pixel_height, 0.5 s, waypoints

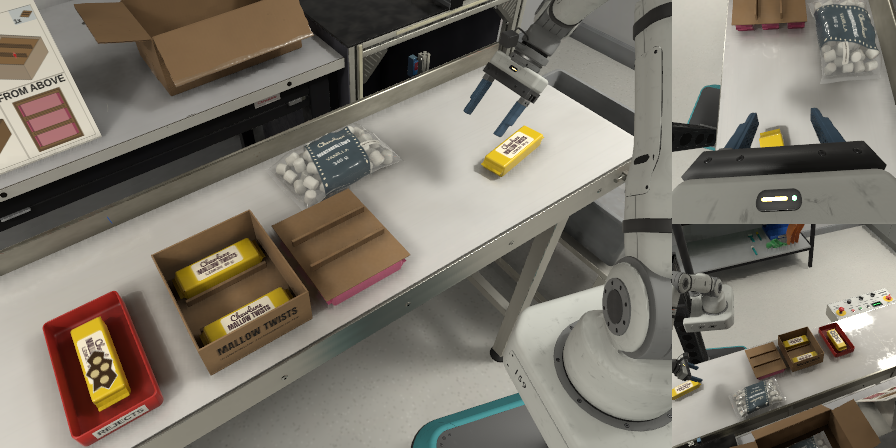R 268 652 834, -53 79 -32, -55 -4 83, 75. Base. Camera 784, -4 75 66, 100 5 0

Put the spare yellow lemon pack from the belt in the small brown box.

R524115100499482493500 B500500500
